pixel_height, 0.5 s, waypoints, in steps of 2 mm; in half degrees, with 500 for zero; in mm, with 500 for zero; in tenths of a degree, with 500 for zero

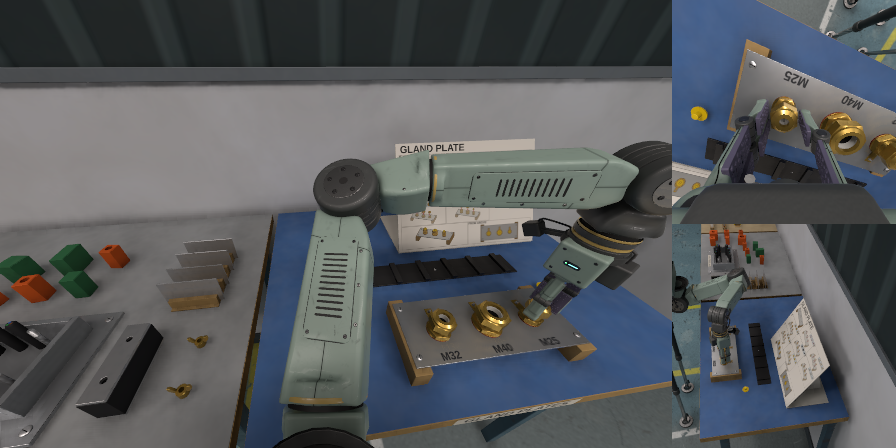R 371 353 244, 0 100 0, -88 0 -48, 37. Base. Camera 1323, 0 58 81, 100 0 0

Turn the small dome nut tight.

R541303485500581500489 B500500500
